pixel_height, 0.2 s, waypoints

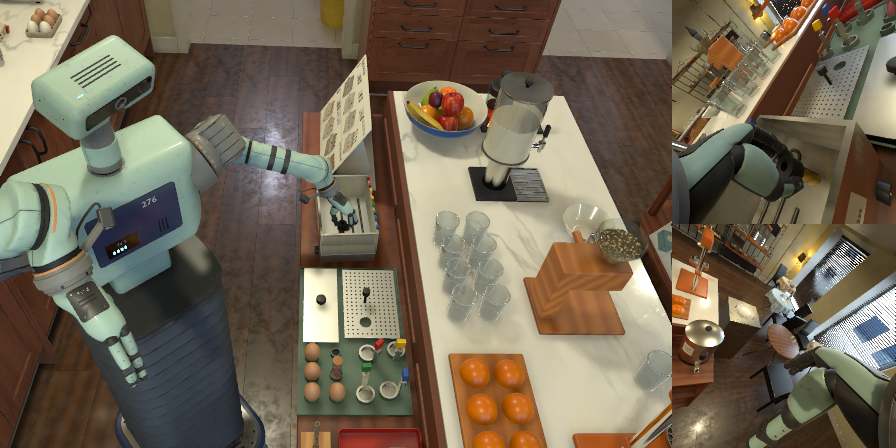R -240 683 388, 0 100 0, 66 0 -75, 81, tips 13 -10 103, 18 89 104, 3 90 105. L 90 1313 1180, 0 100 0, -92 0 40, 21, tips 12 -22 104, 18 -56 105, 3 -55 105. Base. Camera 1420, 4 74 67, 100 -5 0

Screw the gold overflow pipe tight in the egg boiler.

R119347736500500500500 L341224107499594500484t502480493i500514495m500507497 B501499499
